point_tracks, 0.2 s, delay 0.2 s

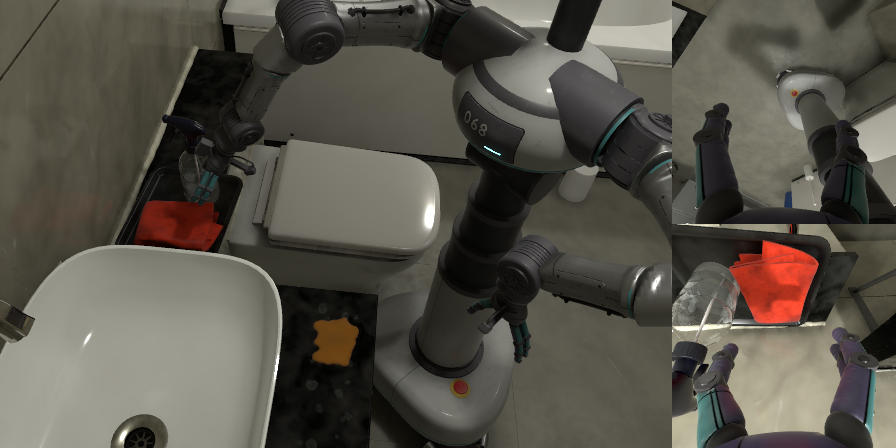R -250 -78 1126, -54 53 66, -2 77 -64, 78, tips 0 -45 96, 8 44 97, -8 44 97. L 243 163 912, -4 64 77, -64 -61 47, 83, tips 0 50 96, 8 -49 97, -8 -49 97. Camera 1609, 4 -64 -77
0: (228.1, 141.1, 1.047)
1: (205.3, 162.5, 1.157)
2: (196.6, 200.4, 1.095)
3: (0.000, -0.045, 0.096)
4: (0.008, 0.044, 0.097)
5: (-0.008, 0.044, 0.097)
10: (517.1, 286.4, 0.820)
11: (470.2, 307.5, 0.937)
12: (522.3, 354.9, 0.888)
13: (0.000, 0.050, 0.096)
14: (0.008, -0.049, 0.097)
15: (-0.008, -0.049, 0.097)

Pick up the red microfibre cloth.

0: (230.4, 156.5, 1.076)
1: (207.9, 176.0, 1.186)
2: (199.6, 213.6, 1.124)
3: (0.000, -0.045, 0.097)
10: (510.0, 301.1, 0.849)
11: (465.4, 319.7, 0.966)
12: (515.6, 366.3, 0.917)
